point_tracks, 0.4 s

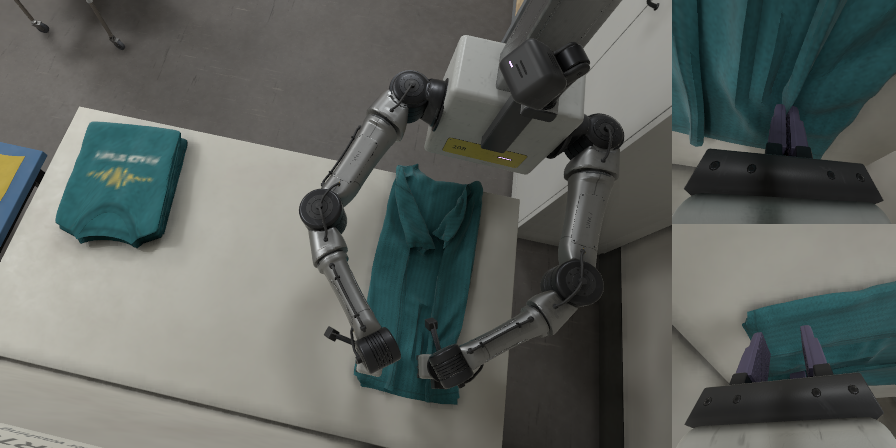R 78 315 1015, -4 34 94, 22 -92 34, 40. L 241 367 1067, -4 35 93, 100 5 2, 2. Base. Camera 1138, 3 -34 -94
0: (373.3, 350.5, 0.902)
1: (364.7, 365.8, 1.004)
2: (369.4, 340.5, 1.025)
10: (442.8, 365.6, 0.955)
11: (433.9, 367.4, 1.067)
12: (425.3, 367.1, 1.067)
base: (0.000, 0.000, 0.000)

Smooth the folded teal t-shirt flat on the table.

0: (373.4, 350.4, 0.902)
1: (364.8, 365.7, 1.005)
2: (369.5, 340.4, 1.025)
10: (445.2, 365.9, 0.958)
11: (435.9, 367.6, 1.070)
12: (428.1, 367.3, 1.070)
